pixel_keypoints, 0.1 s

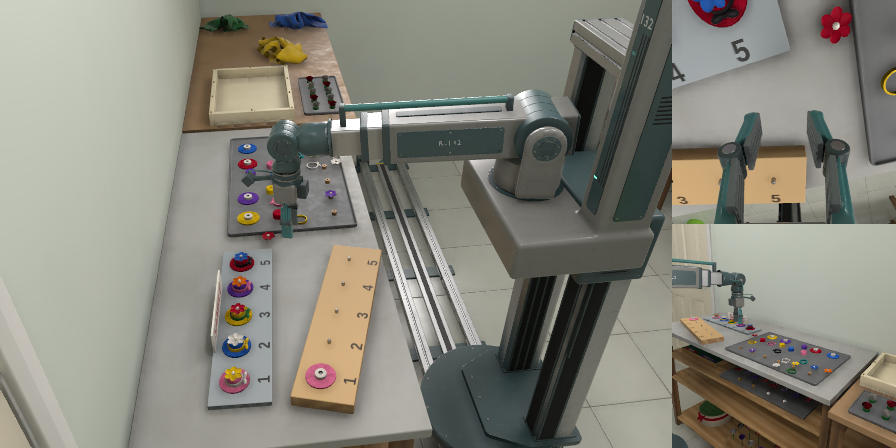R -110 4 1422, 1 81 59, 17 -58 80, 42. Base. Camera 944, 0 -80 -59

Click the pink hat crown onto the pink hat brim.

R447416537446489537452467535
